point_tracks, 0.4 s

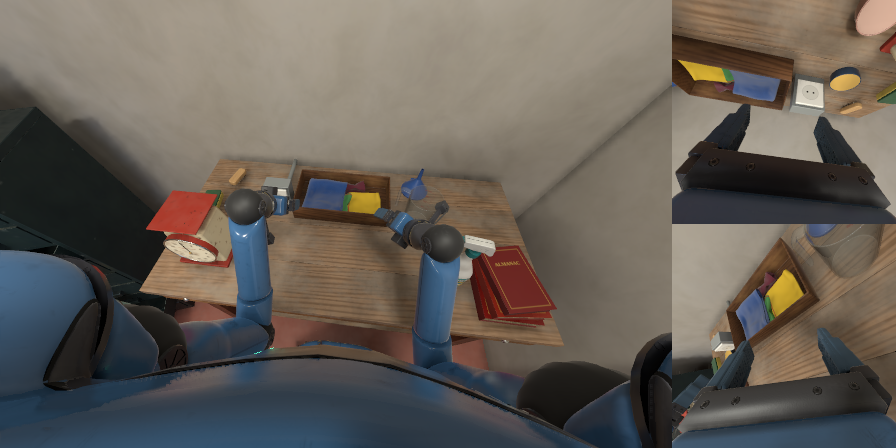R 162 -4 655, -21 -19 96, 78 56 28, 90. L -168 -65 682, 8 -13 99, -99 -10 7, 90. Base. Camera 751, 0 -56 -83
0: (412.7, 230.7, 0.540)
1: (376.7, 210.9, 0.640)
2: (403.4, 232.0, 0.670)
10: (264.4, 203.5, 0.563)
11: (262.2, 199.9, 0.685)
12: (297.5, 203.3, 0.678)
base: (0.000, 0.000, 0.000)

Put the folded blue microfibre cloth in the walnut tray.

done
